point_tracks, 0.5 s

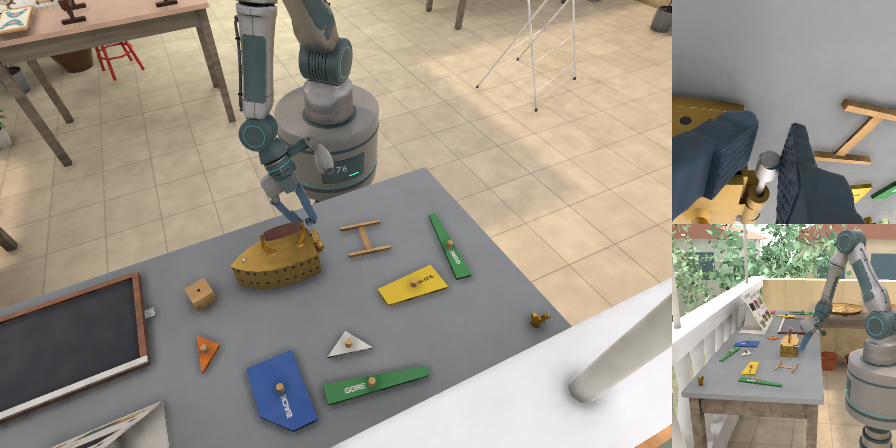R -65 -14 983, 44 80 41, 88 -48 -2, 19. Base. Camera 793, -4 -66 -75
0: (285.9, 177.8, 0.934)
1: (302.5, 221.4, 0.984)
2: (316.1, 214.0, 0.983)
base: (0.000, 0.000, 0.000)

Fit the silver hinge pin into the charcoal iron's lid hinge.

0: (282.4, 172.1, 0.944)
1: (298.9, 215.6, 0.994)
2: (312.3, 208.3, 0.993)
